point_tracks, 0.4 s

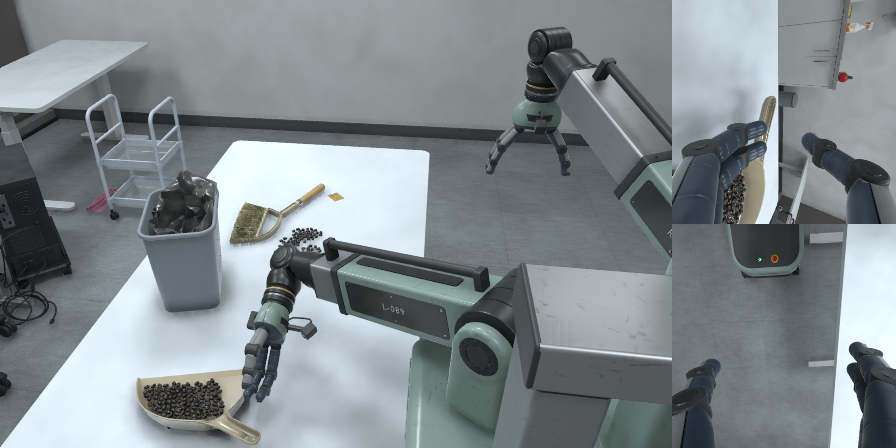R 391 -116 1153, 2 84 53, -99 -7 15, 126, tips 0 -75 146, 12 74 147, -12 74 147. L -141 272 950, -22 80 -56, -11 -59 -80, 35, tips 0 27 146, 12 -25 147, -12 -25 147. Camera 832, -1 -84 -53
0: (536.7, 110.1, 1.089)
1: (563.8, 168.1, 1.143)
2: (489.8, 164.0, 1.164)
3: (0.000, -0.075, 0.146)
4: (0.012, 0.074, 0.147)
5: (-0.012, 0.074, 0.147)
10: (270.9, 320.8, 1.017)
11: (247.1, 378.9, 0.928)
12: (254.6, 390.6, 0.972)
13: (0.000, 0.027, 0.146)
14: (0.012, -0.025, 0.147)
15: (-0.012, -0.025, 0.147)

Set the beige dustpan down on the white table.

0: (536.7, 110.3, 1.089)
1: (563.7, 168.3, 1.143)
2: (489.7, 164.1, 1.164)
10: (269.7, 329.2, 1.017)
11: (245.7, 388.0, 0.928)
12: (253.0, 399.2, 0.972)
